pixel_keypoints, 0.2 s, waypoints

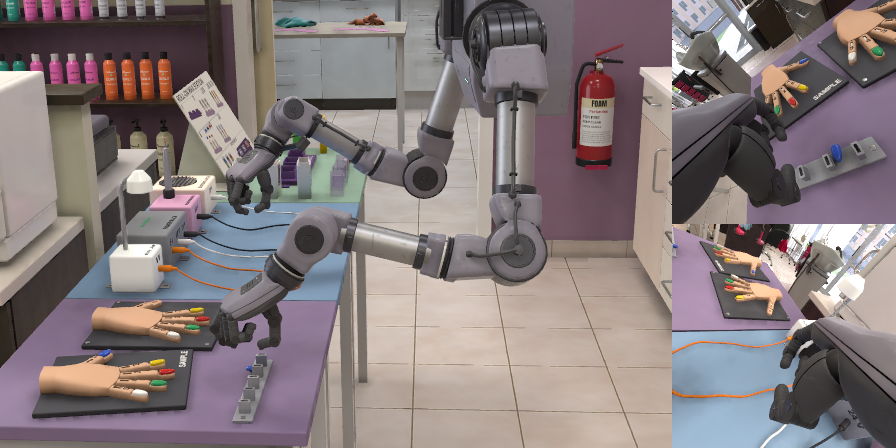R -180 -20 2143, 1 98 19, -78 13 -61, 10, tips 16 29 109, 22 64 109, 5 43 74, -11 40 66, -27 38 59. L -140 200 1608, 1 95 31, 100 -2 5, 17, tips 16 -24 109, 23 -69 109, 5 -44 74, -11 -40 67, -27 -38 60. Base. Camera 739, -2 -95 -30

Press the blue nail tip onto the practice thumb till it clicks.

R412400500419483499409486501t500500500i500500500m500500500r500500500l500500500 L411588516427691515400692516t500501499i500500500m500500500r500501499l500500500 B500500500
